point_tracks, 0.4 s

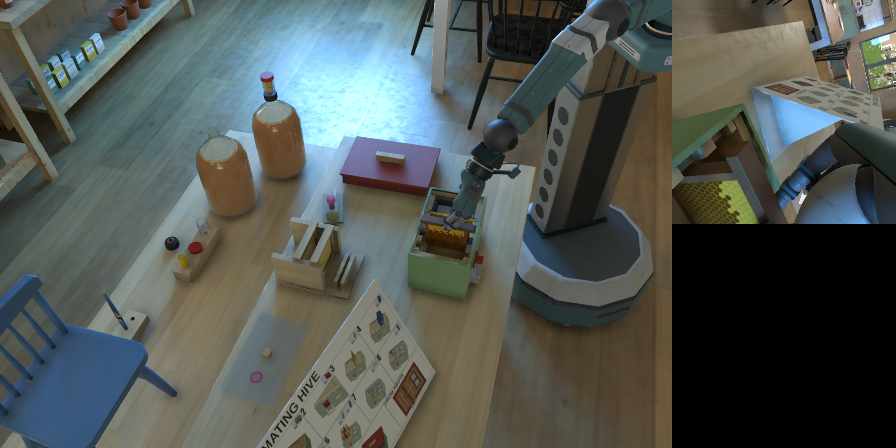R 270 -6 1439, -37 49 79, -32 72 -61, 6, tips 16 33 124, 16 63 125, 7 46 63. Base. Camera 2065, -8 -67 -74
0: (474.7, 194.2, 1.345)
1: (448.2, 216.7, 1.447)
2: (445.9, 224.6, 1.431)
3: (0.016, 0.033, 0.124)
4: (0.016, 0.063, 0.125)
5: (0.007, 0.046, 0.063)
base: (0.000, 0.000, 0.000)

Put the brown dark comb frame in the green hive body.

0: (472.9, 206.9, 1.376)
1: (446.8, 229.1, 1.476)
2: (445.1, 235.1, 1.464)
3: (0.018, 0.045, 0.120)
4: (0.017, 0.050, 0.121)
base: (0.000, 0.000, -0.001)
